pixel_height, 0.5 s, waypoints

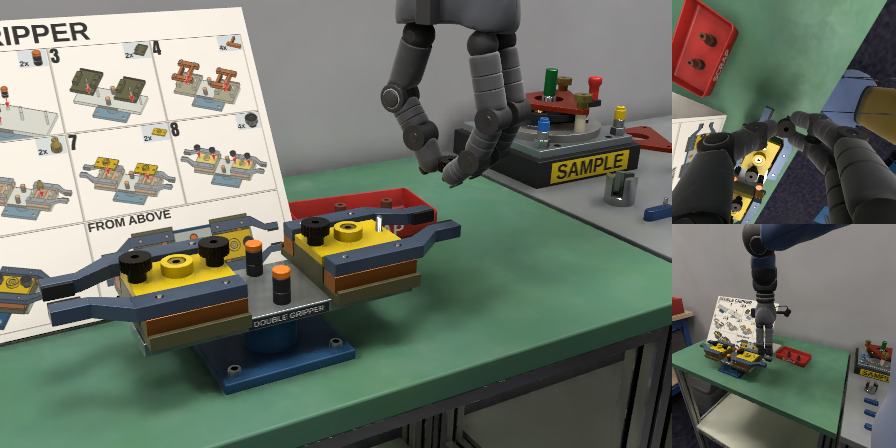R 103 205 671, 1 100 1, 76 0 -65, 14, tips 0 -19 177, 15 18 178, -15 16 179. Camera 362, 0 38 93, 100 0 0

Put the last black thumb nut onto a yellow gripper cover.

R378179141500477501486t500504499i500496499m500497499
